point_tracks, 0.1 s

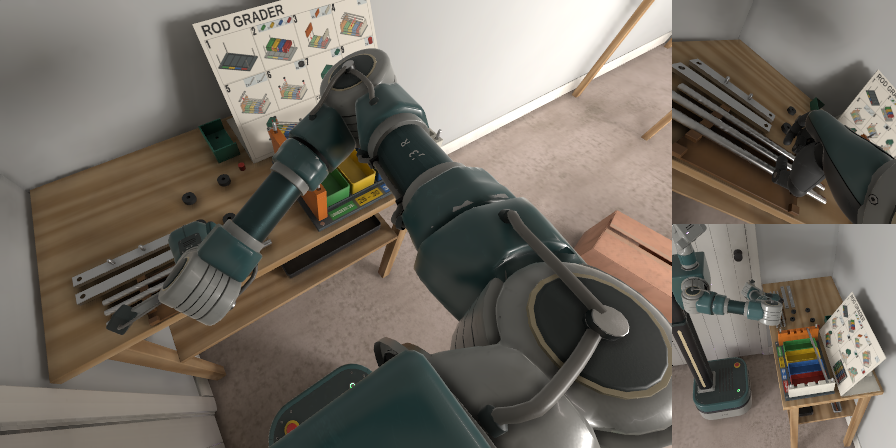R -257 68 566, -13 35 93, -52 -82 24, 9, tips 17 30 107, 18 64 108, 6 44 74, -10 40 66, -21 39 60. Base. Head -32 59. Camera 563, 0 -52 -85
0: (177.4, 239.9, 0.454)
1: (203.5, 264.8, 0.563)
2: (197.3, 252.1, 0.569)
3: (0.017, 0.030, 0.107)
4: (0.018, 0.064, 0.108)
5: (0.006, 0.044, 0.074)
6: (-0.010, 0.040, 0.066)
7: (-0.021, 0.039, 0.060)
base: (0.000, 0.000, 0.000)
head: (-0.559, 1.022)

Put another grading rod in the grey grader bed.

0: (165.7, 259.0, 0.455)
1: (194.3, 279.7, 0.564)
2: (188.3, 266.7, 0.570)
4: (0.017, 0.063, 0.108)
